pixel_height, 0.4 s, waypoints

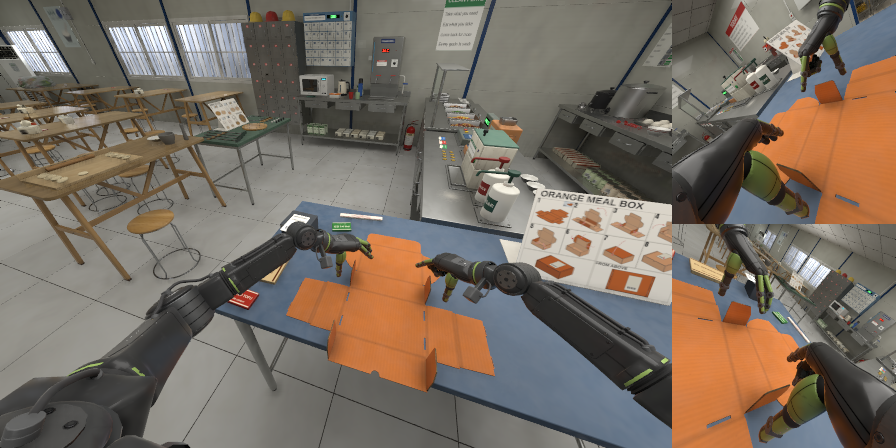R 283 538 424, -17 96 20, -47 -26 84, 71, tips 15 -12 123, 15 105 124, 6 43 75, -10 40 66, -21 39 59. L 58 536 487, 26 96 7, -86 27 -43, 96, tips 15 12 123, 21 -106 124, 4 -106 125, -13 -107 122, -28 -104 102. Base. Camera 625, 0 61 79, 100 0 0

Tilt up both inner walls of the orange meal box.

R463302080513487502499t500500500i501500501m500500500r500500501l501500500 L324269081509513491500t500500500i500500500m500500500r500500500 B500500500
